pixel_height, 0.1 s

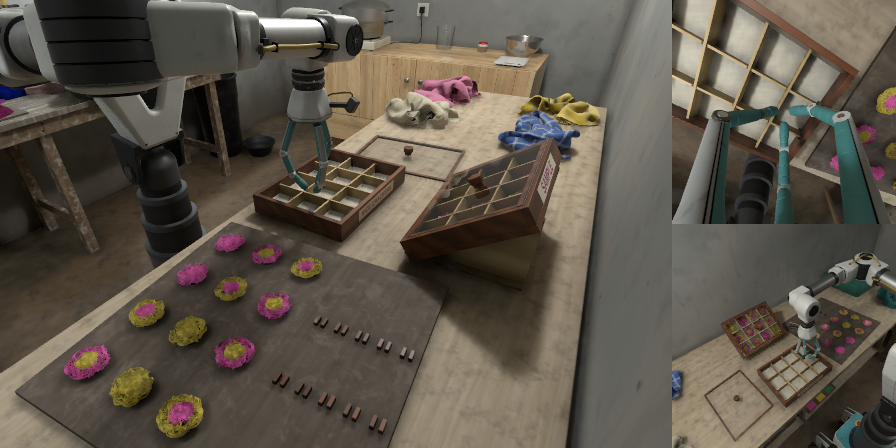R -54 401 743, -1 100 1, -55 0 -83, 20, tips 0 -17 199, 14 8 199, -14 8 200. Base. Camera 472, -1 56 83, 100 1 0

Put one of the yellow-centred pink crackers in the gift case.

R306184079503520503501t500500500i500500500m500500500 B500500500
